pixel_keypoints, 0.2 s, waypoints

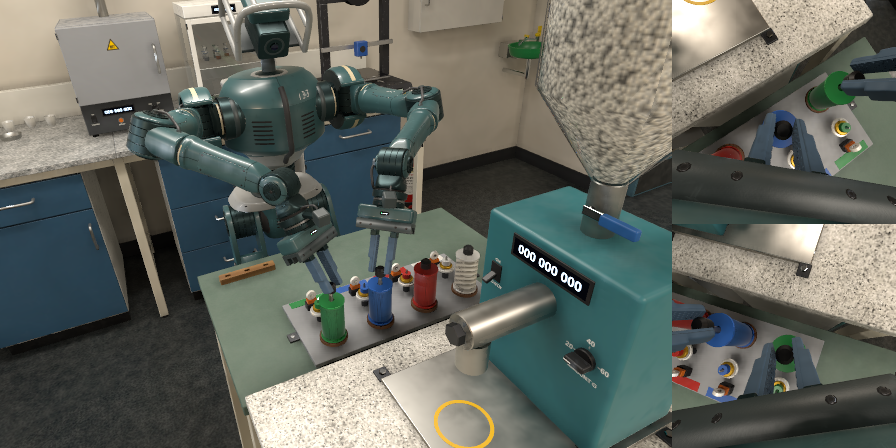R -10 114 910, 45 88 17, -58 43 -69, 21. L 88 86 948, -13 99 2, -94 -13 33, 21. Base. Camera 709, -5 -87 -50

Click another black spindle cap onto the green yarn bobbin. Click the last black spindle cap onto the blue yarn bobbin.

R465505500497583492491591508 L551477502538564499548567506 B500500500
